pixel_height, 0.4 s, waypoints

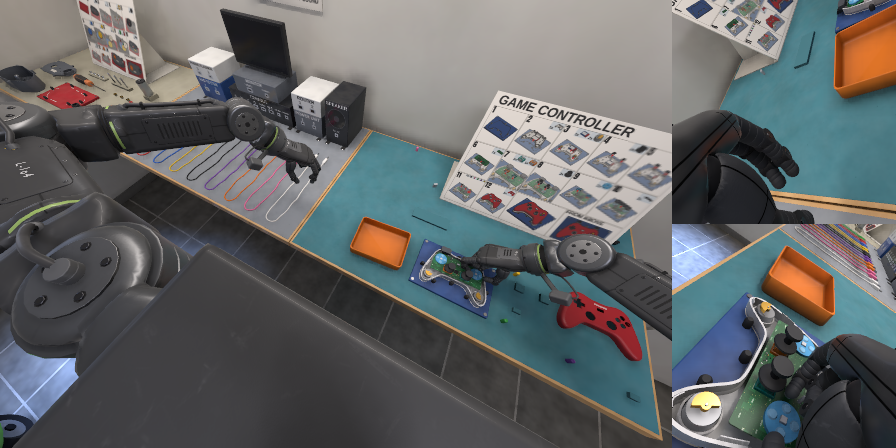R 343 540 179, -9 99 -12, -83 0 56, 18, tips 13 18 91, 14 60 92, 5 37 60, -8 33 53, -18 33 48. L -84 444 408, 0 100 0, -98 0 -19, 25, tips 12 -20 105, 20 -58 105, 5 -58 105, -8 -34 55, -18 -33 50. Base. Head 29 59. Camera 566, 0 86 52, 100 0 0

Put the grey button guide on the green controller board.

R475274030501500501501t500500500i499502500m500500502r500501502l500500503 L304178122500501500500t500501500m500500500r500500499l500499499 B500500501
